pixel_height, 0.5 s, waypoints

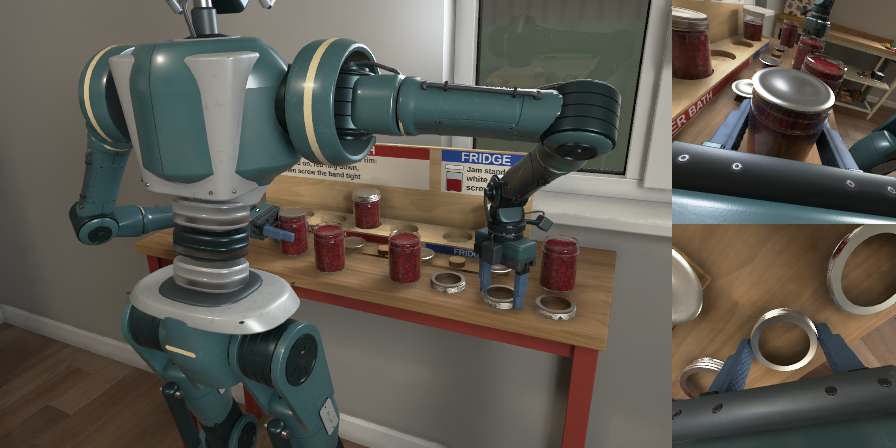R 296 517 932, 0 100 -1, 53 0 -85, 72. L -117 471 1196, 91 18 -37, -37 1 -93, 67. Base. Camera 531, -2 36 93, 100 5 0

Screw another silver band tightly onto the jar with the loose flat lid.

R491275047500489500489 L295229060500500500490
